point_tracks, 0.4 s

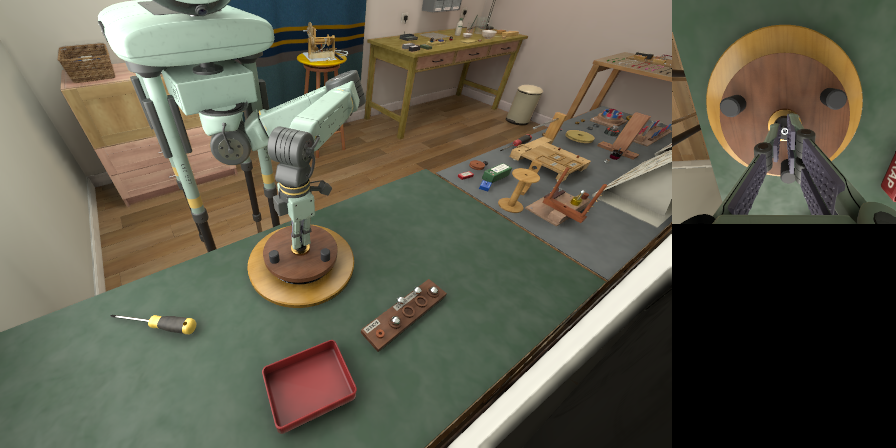R -90 35 746, -2 74 67, 49 59 -64, 8. Base. Camera 619, 2 -74 -67
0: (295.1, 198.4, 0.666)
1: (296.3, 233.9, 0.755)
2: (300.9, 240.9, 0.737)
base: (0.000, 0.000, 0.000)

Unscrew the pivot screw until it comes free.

0: (295.1, 197.7, 0.664)
1: (295.0, 233.8, 0.752)
2: (302.1, 239.8, 0.737)
